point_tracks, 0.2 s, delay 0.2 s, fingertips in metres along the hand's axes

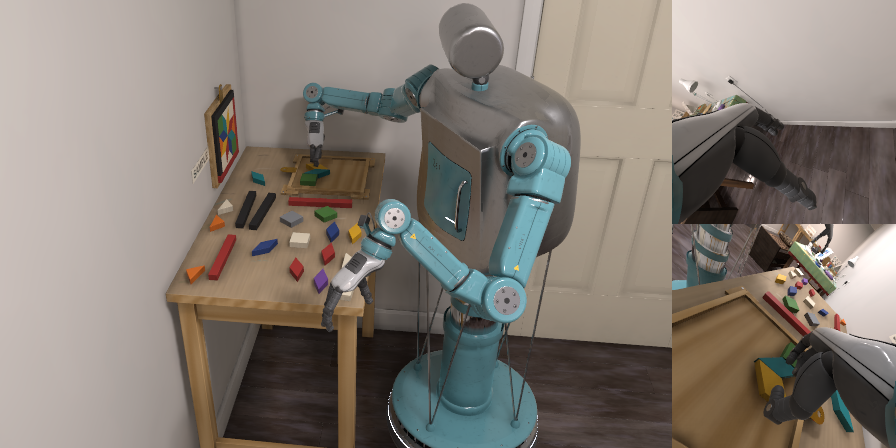R -59 -199 2244, 2 84 54, -10 54 -84, 25, tips 16 19 106, 16 74 107, 6 44 74. L 25 181 1426, 1 85 53, 76 -35 55, 96, tips 15 12 123, 21 -106 124, 4 -106 125. Base. Camera 1052, 0 -85 -53
0: (315.8, 128.7, 2.179)
1: (317.8, 159.1, 2.262)
2: (316.1, 165.4, 2.225)
3 thumb: (0.016, 0.019, 0.106)
4 index: (0.016, 0.074, 0.107)
5 middle: (0.006, 0.044, 0.074)
10: (347.4, 262.6, 1.363)
11: (367.5, 298.4, 1.458)
12: (326.0, 321.8, 1.394)
13 thumb: (0.015, 0.012, 0.123)
14 index: (0.021, -0.106, 0.124)
15 middle: (0.004, -0.106, 0.125)
base: (0.000, 0.000, 0.000)

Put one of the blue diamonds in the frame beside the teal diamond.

0: (319.0, 134.7, 2.099)
1: (318.7, 166.0, 2.182)
2: (320.8, 172.8, 2.144)
4 index: (0.016, 0.075, 0.107)
10: (347.4, 262.6, 1.363)
11: (367.5, 298.5, 1.458)
12: (326.0, 321.8, 1.394)
